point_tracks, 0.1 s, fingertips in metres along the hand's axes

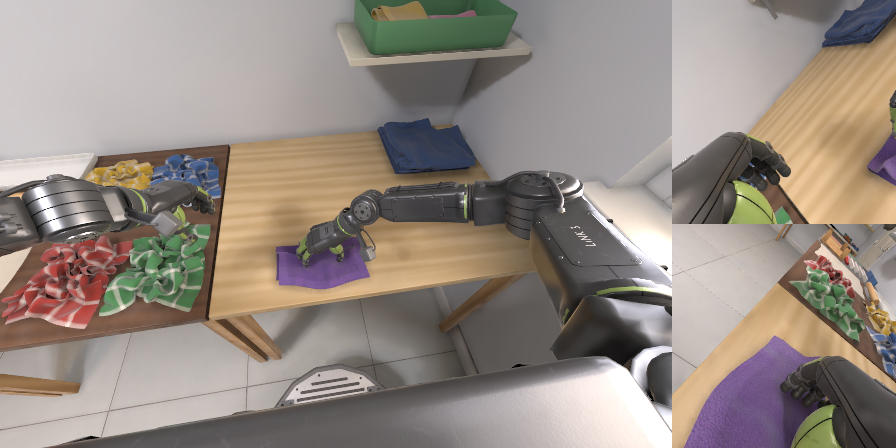R -36 98 708, -3 58 81, -99 9 -10, 75, tips 15 2 125, 21 92 126, 4 93 125, -13 90 122, -27 89 109. L -277 -3 532, 2 50 86, -21 85 -49, 50, tips 15 -14 125, 21 -80 126, 4 -79 125, -13 -80 122, -28 -82 109. Base. Head -8 54. Camera 1430, 0 -59 -81
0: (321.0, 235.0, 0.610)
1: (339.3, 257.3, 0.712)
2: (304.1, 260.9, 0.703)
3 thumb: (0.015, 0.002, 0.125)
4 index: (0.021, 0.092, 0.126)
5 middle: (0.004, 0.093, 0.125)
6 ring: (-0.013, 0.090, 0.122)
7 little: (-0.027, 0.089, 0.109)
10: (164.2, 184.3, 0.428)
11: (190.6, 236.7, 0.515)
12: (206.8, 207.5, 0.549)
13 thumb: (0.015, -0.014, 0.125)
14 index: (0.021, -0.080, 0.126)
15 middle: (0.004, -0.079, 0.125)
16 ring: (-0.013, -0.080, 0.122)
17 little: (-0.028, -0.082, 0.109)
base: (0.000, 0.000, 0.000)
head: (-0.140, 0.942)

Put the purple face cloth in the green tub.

0: (321.4, 236.0, 0.612)
1: (337.6, 258.4, 0.714)
2: (306.3, 261.6, 0.706)
3 thumb: (0.016, 0.013, 0.125)
4 index: (0.021, 0.088, 0.126)
5 middle: (0.004, 0.090, 0.126)
6 ring: (-0.013, 0.088, 0.122)
7 little: (-0.027, 0.090, 0.109)
10: (164.4, 184.3, 0.429)
11: (190.7, 236.7, 0.515)
12: (206.9, 207.4, 0.550)
14 index: (0.020, -0.080, 0.125)
16 ring: (-0.012, -0.080, 0.122)
